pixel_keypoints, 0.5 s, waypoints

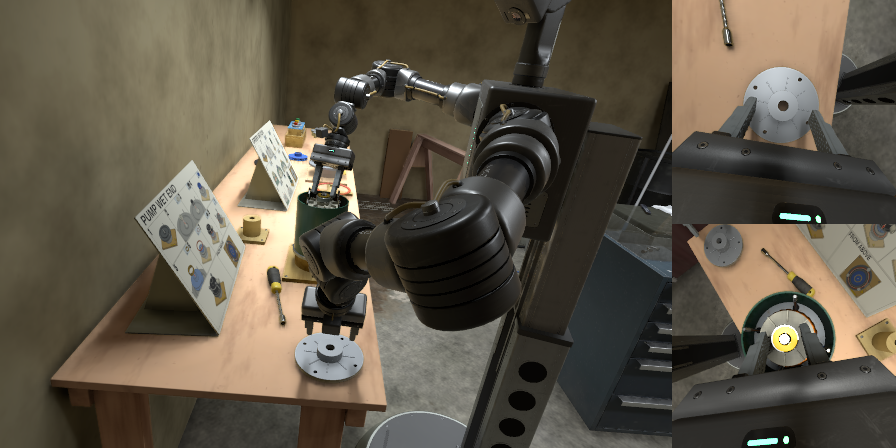R -33 -91 1113, -26 96 -10, -94 -22 27, 44. L -9 210 806, -6 64 77, 99 13 -3, 74. Base. Camera 575, 10 -92 -39

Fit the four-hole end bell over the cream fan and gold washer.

R500365528496426531481422526 L497636541 B500500500
